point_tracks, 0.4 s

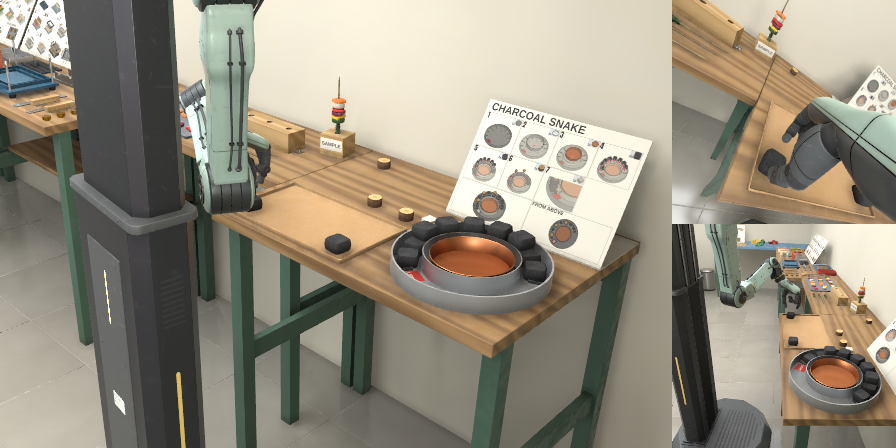R -217 -109 1985, -1 90 43, 84 -23 50, 30, tips 19 22 149, 19 90 150, 8 52 90, -13 48 80. Base. Camera 836, 3 -90 -43
0: (245.3, 132.8, 1.934)
1: (238.0, 181.0, 1.973)
2: (256.0, 177.0, 1.998)
3: (0.019, 0.022, 0.149)
4: (0.019, 0.090, 0.150)
5: (0.008, 0.052, 0.090)
6: (-0.013, 0.048, 0.080)
base: (0.000, 0.000, 0.000)

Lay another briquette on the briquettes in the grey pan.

0: (245.0, 134.5, 1.936)
1: (237.5, 182.6, 1.975)
2: (255.5, 178.6, 2.000)
5: (0.008, 0.052, 0.089)
6: (-0.013, 0.048, 0.079)
